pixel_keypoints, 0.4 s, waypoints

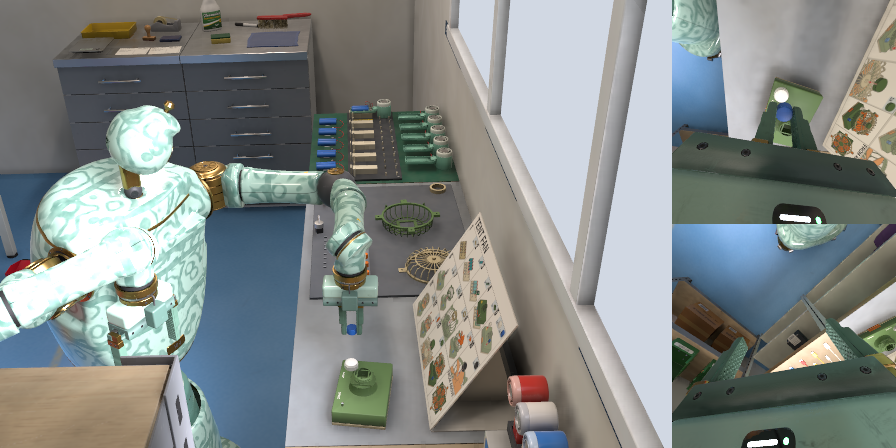R -325 224 1297, 3 86 50, 52 -44 73, 110. L 33 218 1560, 4 86 51, 100 0 -7, 21. Base. Camera 1113, -3 -86 -50

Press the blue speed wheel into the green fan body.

R303606500288722500340658500 L504630450512702452502701452 B500500500
